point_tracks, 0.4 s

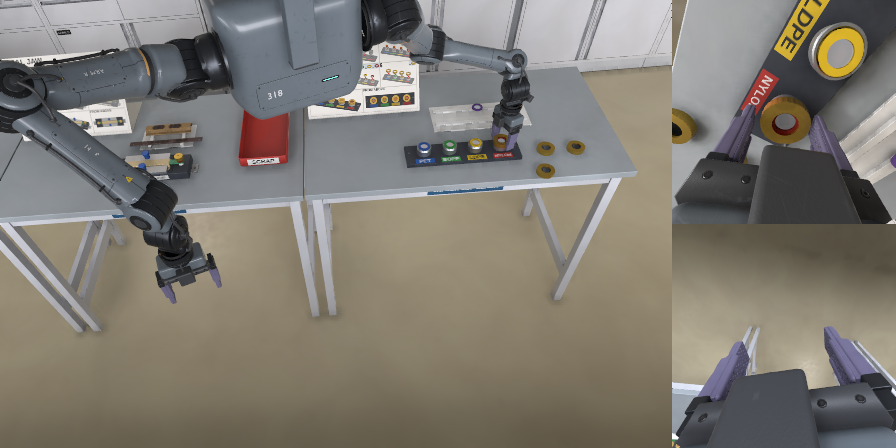R -320 145 1182, 6 64 77, -93 32 -19, 94. L 566 -287 1770, 6 63 77, -42 -68 60, 67. Base. Camera 1265, -6 -64 -77
0: (178.3, 255.9, 1.090)
1: (218.3, 278.3, 1.193)
2: (169.1, 295.7, 1.171)
10: (508.5, 110.2, 1.677)
11: (493.8, 131.1, 1.796)
12: (509.6, 146.2, 1.744)
base: (0.000, 0.000, 0.000)

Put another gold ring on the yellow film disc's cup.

0: (178.3, 256.0, 1.090)
1: (218.3, 278.4, 1.193)
2: (169.2, 295.8, 1.171)
10: (508.3, 109.3, 1.675)
11: (493.3, 130.6, 1.793)
12: (510.3, 145.2, 1.741)
